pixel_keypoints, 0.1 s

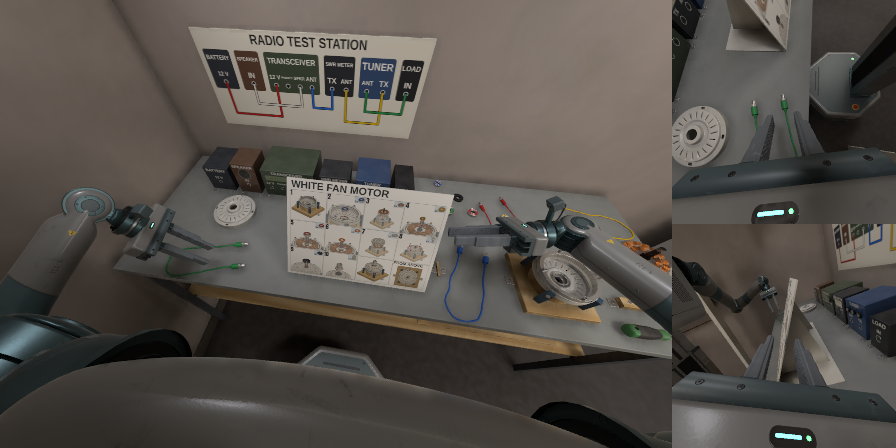R 312 31 579, -99 3 17, 14 -40 90, 37. L -374 85 642, 51 48 71, 6 81 -59, 37. Base. Camera 663, 0 -59 -81

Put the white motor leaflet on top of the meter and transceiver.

R665517506618525512612512500 L325515500 B500500500
